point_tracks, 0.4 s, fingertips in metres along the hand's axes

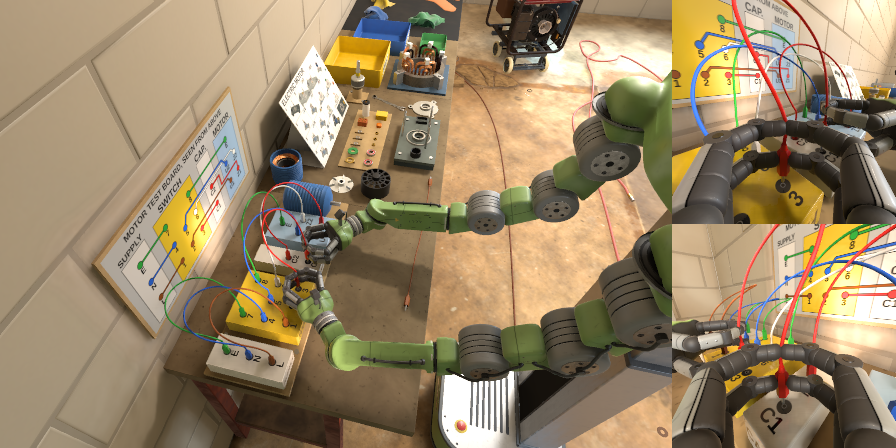R -90 75 1148, -86 42 -31, -52 -65 56, 0, tips 19 -9 130, 18 3 131, -18 10 130, -18 -14 131. L -110 137 1092, -52 -65 56, 86 -40 33, 0, tips 19 6 131, 18 -4 130, -18 -12 129, -18 12 129. Base. Camera 1042, -1 -65 -76
0: (339.4, 231.6, 1.184)
1: (304.9, 252.0, 1.142)
2: (301.5, 247.2, 1.153)
3 thumb: (0.019, -0.009, 0.130)
4 index: (0.018, 0.003, 0.131)
5 middle: (-0.018, 0.010, 0.130)
6 ring: (-0.018, -0.014, 0.131)
10: (316.0, 308.2, 1.025)
11: (297.4, 272.4, 1.095)
12: (290.8, 275.7, 1.088)
13 thumb: (0.019, 0.006, 0.131)
14 index: (0.018, -0.004, 0.130)
15 middle: (-0.018, -0.012, 0.129)
16 ring: (-0.018, 0.012, 0.129)
base: (0.000, 0.000, 0.000)

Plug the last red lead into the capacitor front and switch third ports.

0: (339.2, 233.9, 1.193)
1: (305.1, 254.6, 1.153)
2: (301.8, 249.8, 1.164)
3 thumb: (0.019, 0.016, 0.110)
4 index: (0.018, -0.031, 0.095)
5 middle: (-0.018, -0.024, 0.098)
6 ring: (-0.018, 0.022, 0.098)
10: (316.3, 311.1, 1.035)
11: (297.9, 275.4, 1.105)
12: (291.4, 278.7, 1.099)
13 thumb: (0.019, -0.018, 0.108)
14 index: (0.018, 0.030, 0.095)
15 middle: (-0.018, 0.021, 0.100)
16 ring: (-0.018, -0.022, 0.100)
